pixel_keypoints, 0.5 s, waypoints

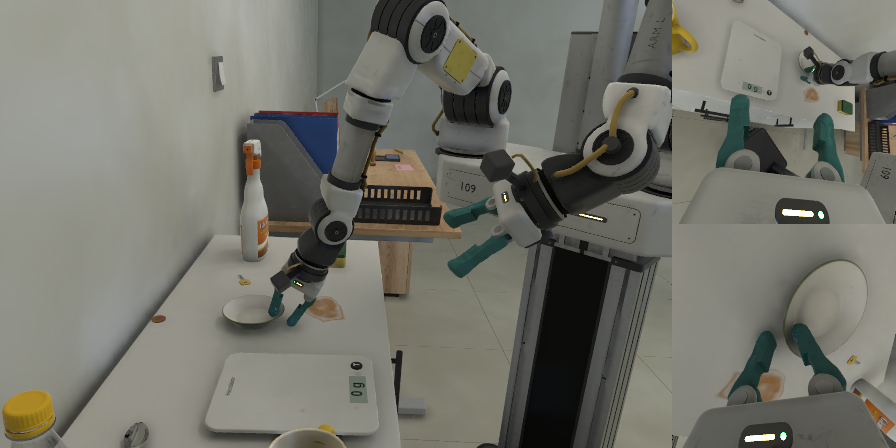R -90 155 912, -43 83 36, -88 -47 4, 19. L 146 21 627, -75 46 48, 10 -64 76, 72. Camera 464, 3 -95 -32

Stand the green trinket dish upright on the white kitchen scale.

R529558478506649480489635480 L714451501
